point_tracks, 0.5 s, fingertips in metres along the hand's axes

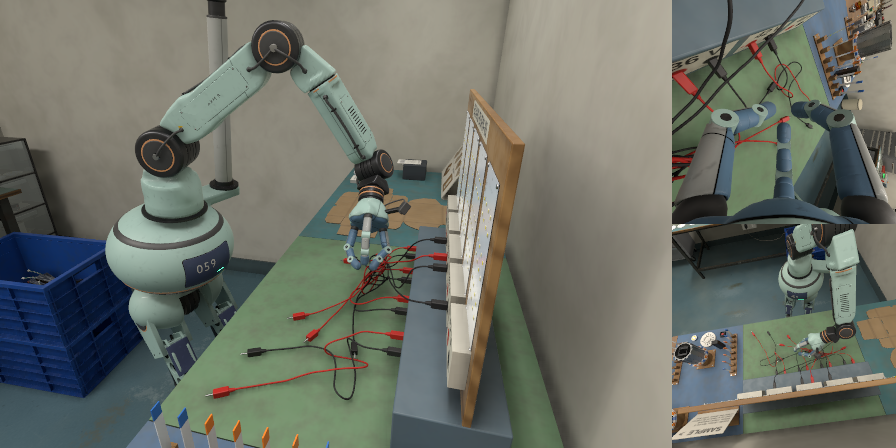R 63 83 824, -12 88 -45, -91 -28 -31, 21, tips 0 -19 147, 16 9 146, -16 9 147. Base. Camera 556, -1 -92 -40
0: (368.7, 212.9, 0.879)
1: (372.5, 263.4, 0.831)
2: (355.6, 258.6, 0.818)
3 thumb: (0.000, -0.019, 0.147)
4 index: (0.016, 0.009, 0.146)
5 middle: (-0.016, 0.009, 0.147)
base: (0.000, 0.000, 0.000)

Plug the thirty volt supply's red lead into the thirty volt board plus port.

0: (365.9, 228.4, 0.881)
1: (354.4, 278.9, 0.841)
2: (337.4, 271.0, 0.841)
5 middle: (-0.016, 0.009, 0.146)
